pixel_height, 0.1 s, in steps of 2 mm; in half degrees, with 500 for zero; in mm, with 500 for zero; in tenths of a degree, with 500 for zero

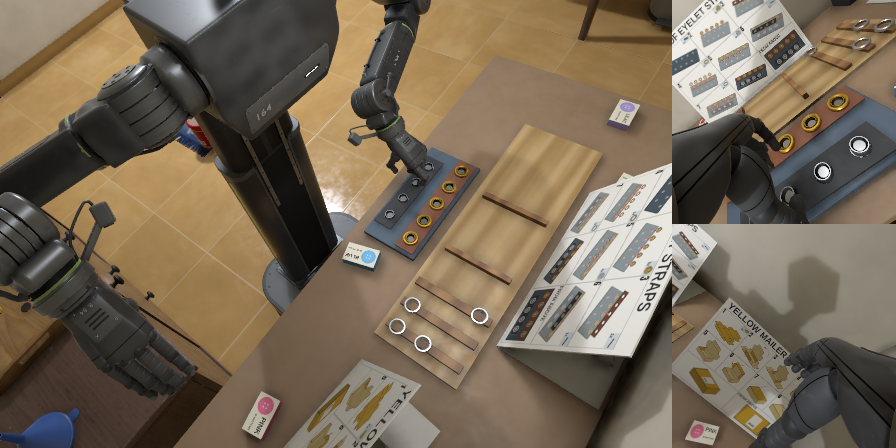R -298 494 156, 0 100 0, 73 0 -68, 81, tips 13 -10 103, 18 89 104, 3 90 105, -11 90 102, -24 88 86. L 20 840 620, -5 100 -7, -78 0 62, 35, tips 13 -7 93, 13 -72 94, 6 -37 62, -8 -34 55, -19 -34 49. Base. Camera 1690, -15 84 52, 99 17 0

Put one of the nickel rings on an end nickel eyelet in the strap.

R160344598 L413181430500510499493t500495497i500505497m500500499r500500500l501501501 B500500500
